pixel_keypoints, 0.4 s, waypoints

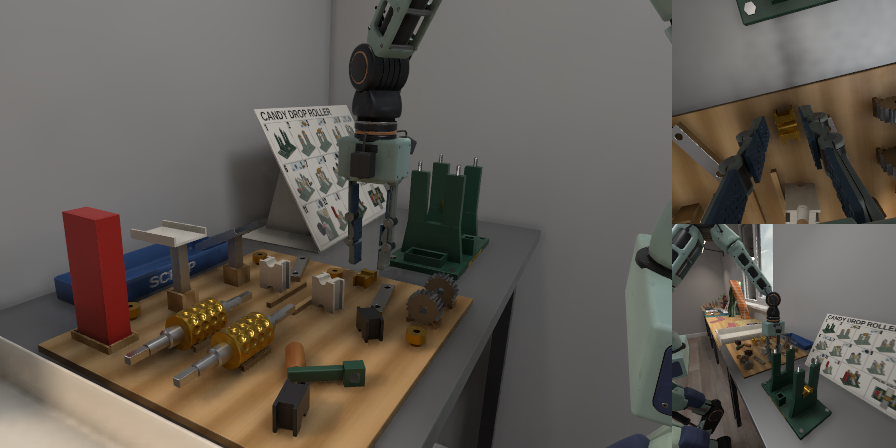R 54 46 763, -3 96 27, 88 15 -45, 37. Base. Camera 312, 3 -96 -28

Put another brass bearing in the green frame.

R537454510517556510549567511 B500500500
